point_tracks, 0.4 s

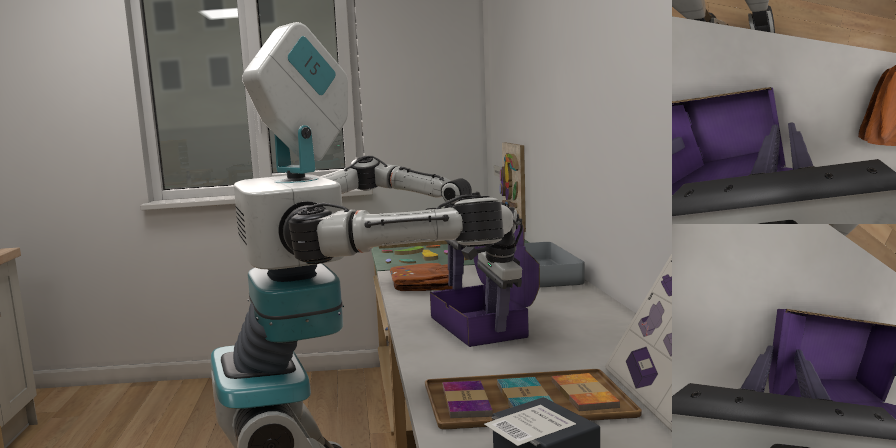R 383 234 1506, 3 94 34, -24 -33 92, 39. L 327 162 1719, 4 96 28, -24 -27 93, 17. Base. Camera 559, -7 -98 -17
0: (497.5, 274.8, 1.465)
1: (500.4, 326.3, 1.479)
2: (488.8, 314.7, 1.534)
10: (455.0, 240.5, 1.685)
11: (451.5, 279.7, 1.737)
12: (457.3, 284.5, 1.702)
base: (0.000, 0.000, 0.000)

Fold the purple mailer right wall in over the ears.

0: (492.4, 279.0, 1.499)
1: (501.0, 330.6, 1.483)
2: (491.3, 326.3, 1.531)
10: (455.6, 244.4, 1.688)
11: (451.9, 283.4, 1.740)
12: (457.7, 288.4, 1.704)
